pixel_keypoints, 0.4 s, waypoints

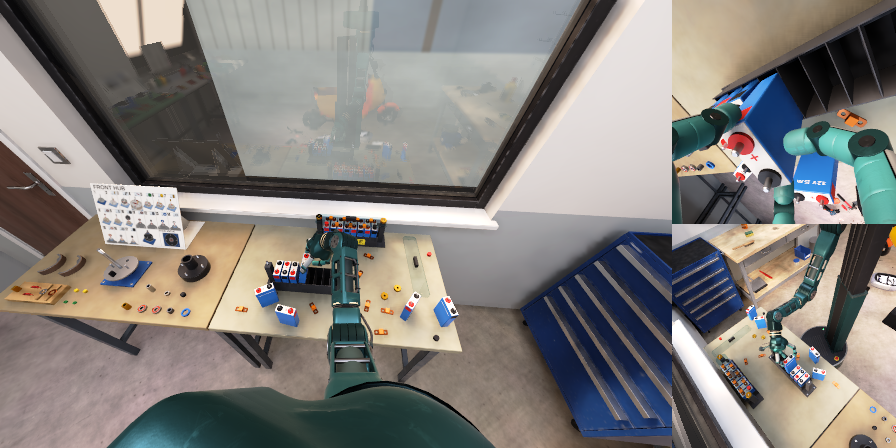R -93 147 850, -38 62 69, 39 78 -49, 51, tips 0 -46 152, 8 5 143, -40 23 152. Base. Head 34 46. Camera 1731, 0 -70 -72

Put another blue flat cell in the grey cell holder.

R478530506470550507474568512t500530491i500500500m535477484 B500500500
